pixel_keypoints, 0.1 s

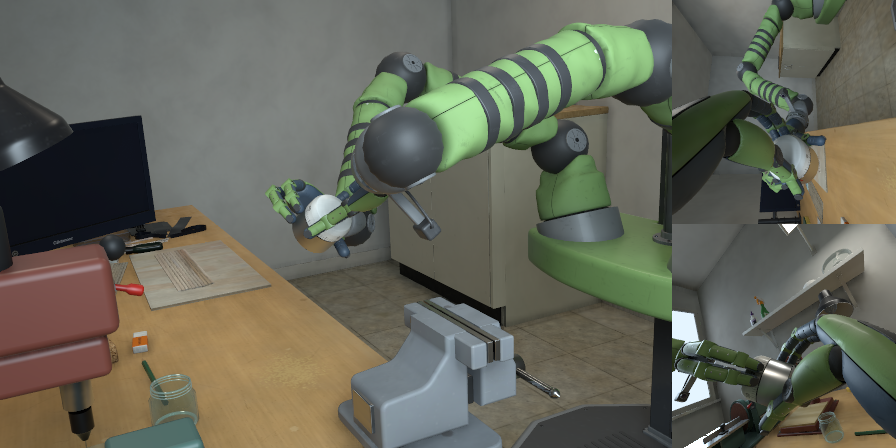R -28 4 903, 7 35 -93, -75 -60 -29, 71, tips 15 -10 146, 23 77 144, 6 76 145. L -8 -8 874, -60 45 66, -50 44 -75, 62, tips 14 -2 145, 23 -79 144, 6 -80 144. Camera 413, -7 -97 -24

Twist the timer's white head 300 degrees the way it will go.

R474460504505534506451469503t500495499i500508500m500508500 L552421500479506507505473494t500477502i498520496m500511497
